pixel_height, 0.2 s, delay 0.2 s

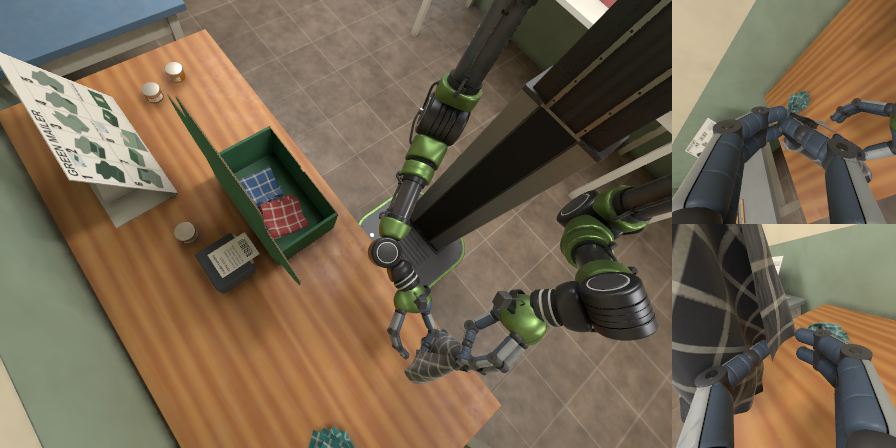R 270 753 -44, -2 17 -98, -100 0 2, 25, tips 0 -22 145, 12 21 146, -12 21 146. L 304 572 -45, -65 50 -58, -8 71 70, 0, tips 0 5 142, 12 -6 145, -12 -7 145. Base. Camera 934, 11 94 32, 99 -12 0

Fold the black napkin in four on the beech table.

R413352181500500500495t500502500i500497500m500498499 L466356361t500491496i500507497m500509496 B500500500
